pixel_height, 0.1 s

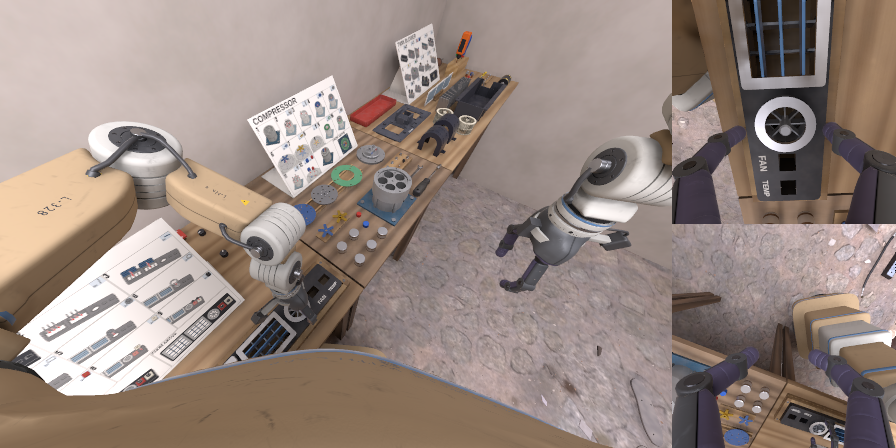R 322 397 183, 0 100 0, -28 0 -96, 50, tips 0 -34 146, 0 33 146. L -100 581 160, 0 100 -1, -77 0 63, 79, tips 0 48 146, 0 -47 147. Base. Camera 647, 0 81 58, 100 0 0

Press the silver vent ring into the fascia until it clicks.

R504266250500500500501t500500500i500500500 L295305068500500500499t500500500i500500500 B500500500
